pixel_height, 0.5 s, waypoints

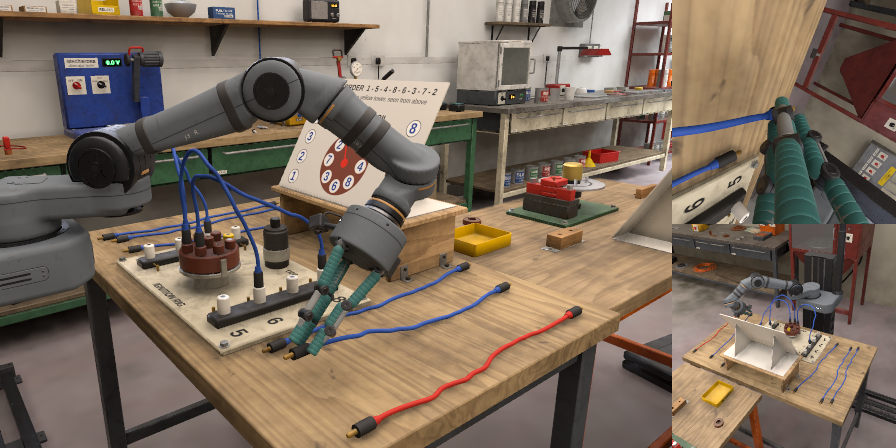R -46 376 696, -54 71 -46, 29 -35 -89, 20. Base. Camera 446, 0 29 96, 100 1 0

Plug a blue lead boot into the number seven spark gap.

R327305091558471510480
